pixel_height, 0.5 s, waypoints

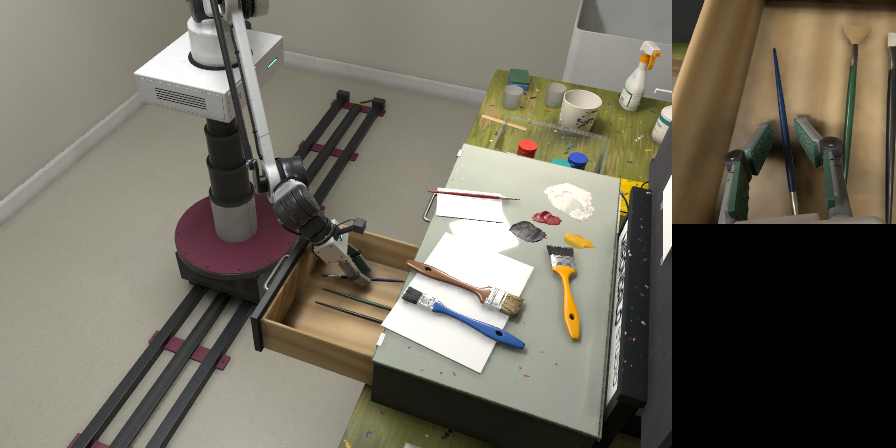R 76 1035 939, 61 79 -4, -8 0 -100, 25. Camera 1051, 1 68 73, 100 -1 0

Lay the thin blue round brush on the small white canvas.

R364275014500500500475
